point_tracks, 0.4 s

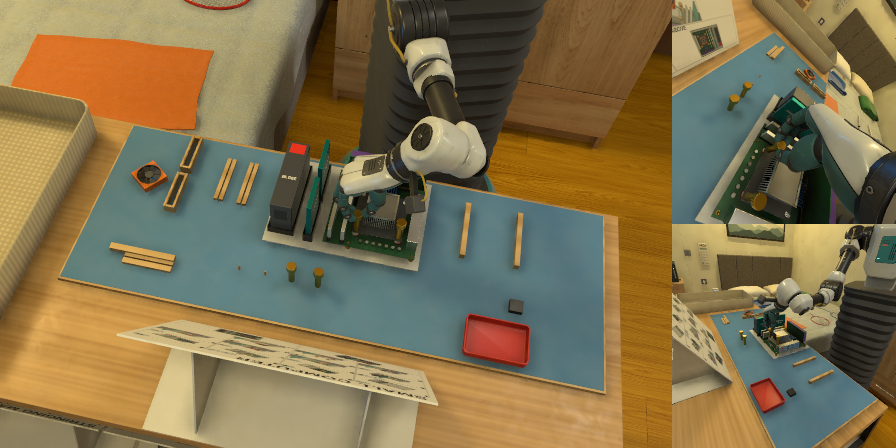R 41 -20 1238, -5 55 83, -98 -17 6, 8, tips 11 36 124, 24 57 125, 7 60 125, -10 43 56, -22 42 51. Base. Camera 1113, 5 -55 -83
0: (363.6, 169.8, 1.138)
1: (365.9, 213.2, 1.237)
2: (350.5, 210.5, 1.238)
3: (0.011, 0.036, 0.124)
4: (0.024, 0.057, 0.125)
5: (0.007, 0.060, 0.125)
6: (-0.010, 0.043, 0.056)
7: (-0.022, 0.042, 0.051)
base: (0.000, 0.000, 0.000)

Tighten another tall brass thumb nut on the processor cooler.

0: (363.3, 169.0, 1.136)
1: (363.2, 213.2, 1.234)
2: (352.4, 209.8, 1.237)
3: (0.027, 0.060, 0.114)
4: (0.021, 0.047, 0.121)
5: (0.006, 0.047, 0.118)
6: (-0.011, 0.042, 0.056)
